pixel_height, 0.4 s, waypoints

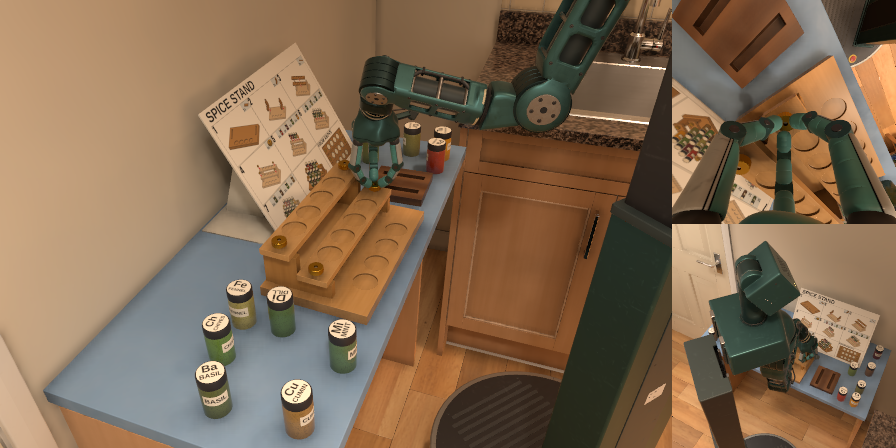R 61 587 997, -1 100 0, 3 0 -100, 12, tips 0 -12 152, 14 8 152, -13 8 152. Base. Camera 680, -2 57 82, 100 3 0

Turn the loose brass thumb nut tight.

R374176097500515499501t500499501i500499500m500500500 B500500500
